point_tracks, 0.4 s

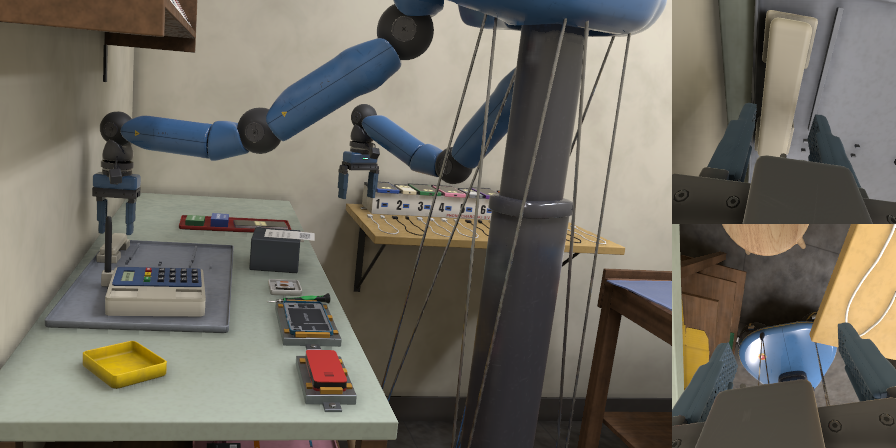R 61 -88 2032, -8 97 21, 82 -5 57, 94. L -496 9 1566, -8 98 20, 99 6 9, 50. Base. Camera 441, 8 -97 -21
0: (359.8, 152.1, 2.007)
1: (340.0, 193.4, 2.000)
2: (371.5, 192.5, 2.064)
10: (116.1, 174.4, 1.542)
11: (130.9, 228.1, 1.569)
12: (99.3, 226.1, 1.563)
base: (0.000, 0.000, 0.000)

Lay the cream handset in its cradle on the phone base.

0: (359.7, 152.1, 2.007)
1: (340.0, 193.4, 1.999)
2: (371.5, 192.5, 2.064)
10: (115.1, 177.9, 1.548)
11: (129.9, 231.1, 1.577)
12: (98.3, 229.3, 1.569)
